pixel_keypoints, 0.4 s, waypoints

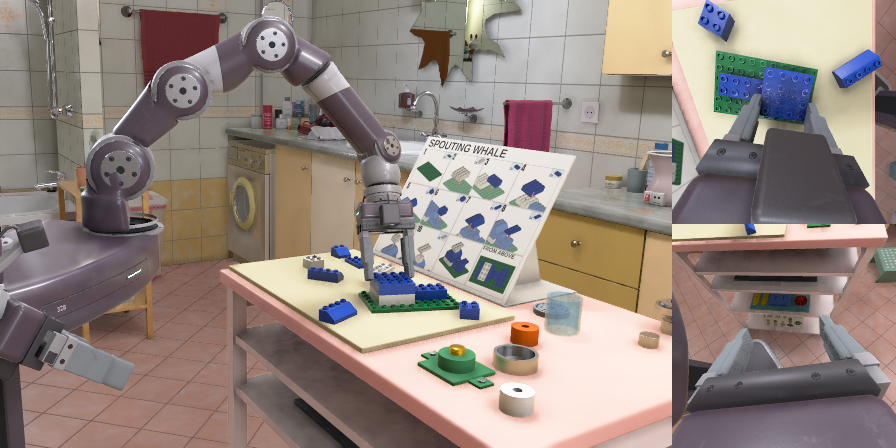R -257 144 723, 58 46 67, 71 12 -69, 94. L 93 85 1199, 7 98 -19, -98 3 -19, 62. Base. Camera 391, 2 -98 -21

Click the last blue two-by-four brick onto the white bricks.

R159638501237682501288723501 L547473499527573500577570501 B500500500
